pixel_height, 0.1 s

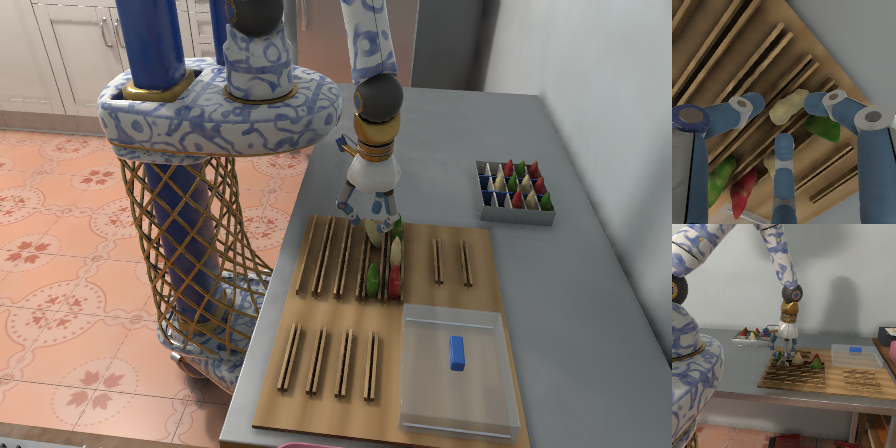R 75 566 786, 2 99 13, 99 -4 13, 39, tips 0 -27 147, 24 14 146, -24 14 146. Base. Camera 629, 1 60 80, 100 -2 0

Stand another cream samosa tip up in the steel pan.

R373218059500500500491t500505500i496498500m504498500 B500500500
